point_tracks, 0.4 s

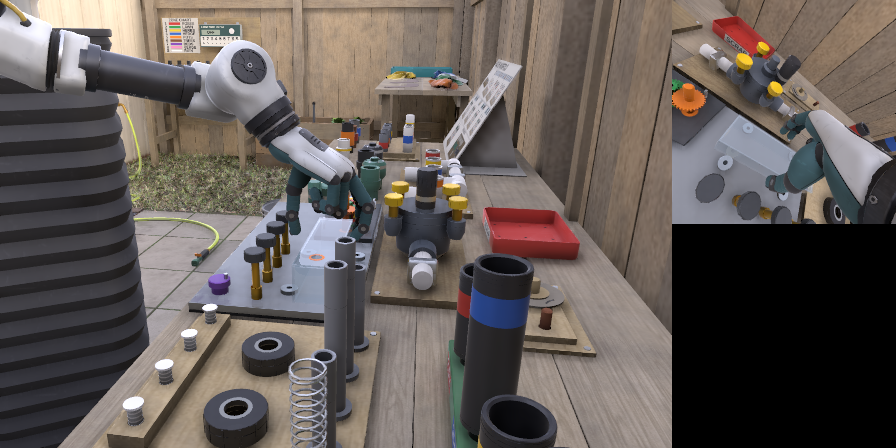R -14 4 723, 0 94 33, 99 6 -15, 68, tips 15 5 125, 24 88 125, 6 89 126, -10 40 66, -21 39 60. Base. Camera 326, 0 -94 -33
0: (324.7, 137.7, 0.684)
1: (292.9, 224.3, 0.729)
2: (357.4, 228.0, 0.716)
3: (0.015, 0.005, 0.125)
4: (0.024, 0.088, 0.125)
5: (0.006, 0.089, 0.126)
6: (-0.010, 0.040, 0.066)
7: (-0.021, 0.039, 0.060)
base: (0.000, 0.000, 0.000)

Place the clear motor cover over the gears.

0: (325.0, 154.4, 0.692)
1: (293.7, 239.1, 0.737)
2: (357.4, 242.9, 0.724)
4: (0.024, 0.089, 0.125)
